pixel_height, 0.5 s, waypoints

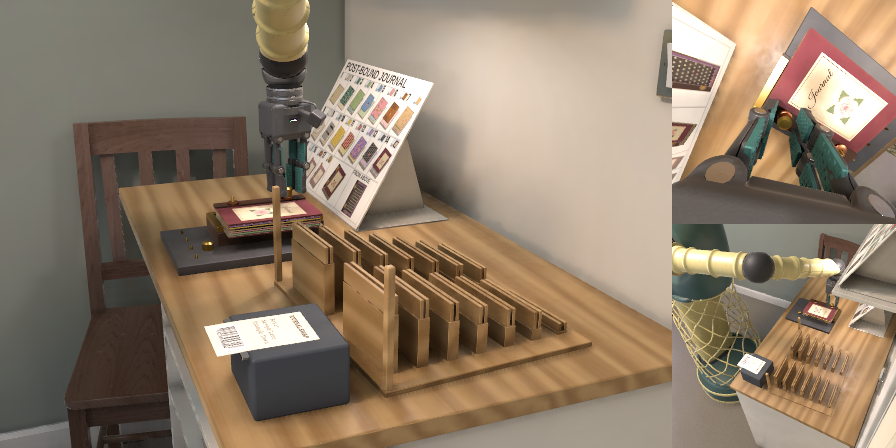R -91 367 1348, 0 100 0, -81 0 -59, 28. Base. Camera 463, 0 31 95, 100 0 0

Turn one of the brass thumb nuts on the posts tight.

R286180098500383500500 B500500500
